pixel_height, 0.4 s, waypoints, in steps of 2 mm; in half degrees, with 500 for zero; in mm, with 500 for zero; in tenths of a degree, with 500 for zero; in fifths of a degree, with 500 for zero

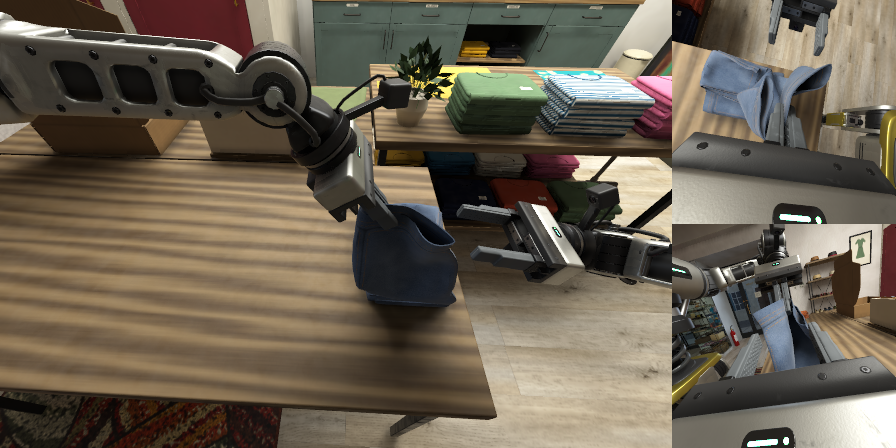R 193 294 245, -98 -18 4, 4 0 100, 66. L 68 271 252, 59 81 -3, -5 0 -100, 4. Base. Head 0 49. Camera 1342, 0 75 66, 100 0 0

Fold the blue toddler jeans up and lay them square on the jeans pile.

R465229512500500512500 L386215536500500500499 E501500
